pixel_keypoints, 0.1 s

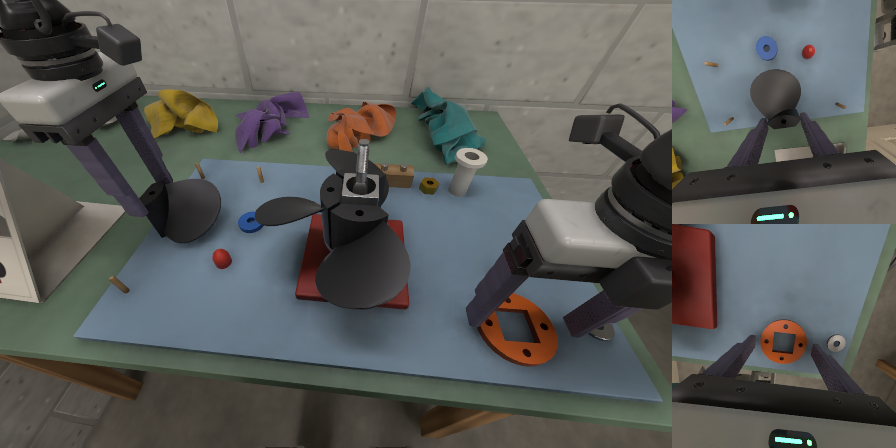R 223 111 321, 0 67 74, 99 8 -7, 104. L -278 -49 407, 0 67 74, -10 74 -67, 61. Base. Head 0 48. Camera 355, 0 -67 -74

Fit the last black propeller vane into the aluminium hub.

R761552500 L259326487298470498325424483 B500500500 E500500
